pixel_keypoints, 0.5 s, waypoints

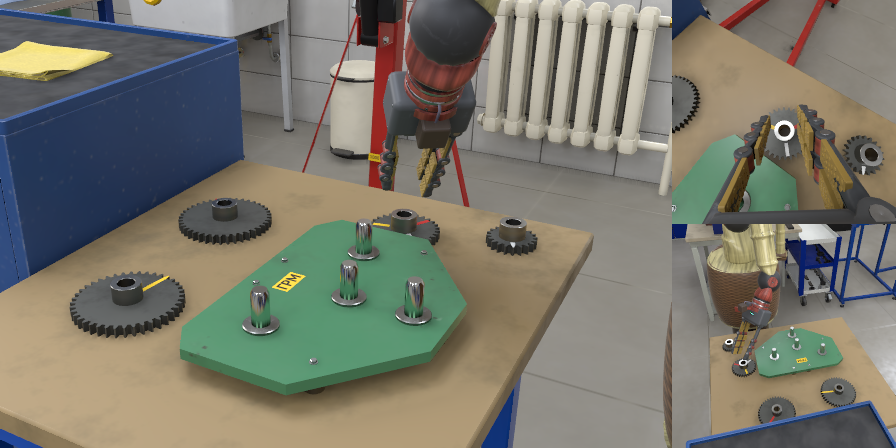R 90 -62 1044, -8 48 87, 99 -6 12, 36. Camera 480, 0 -90 -43

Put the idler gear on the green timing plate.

R586344500540429499598425501
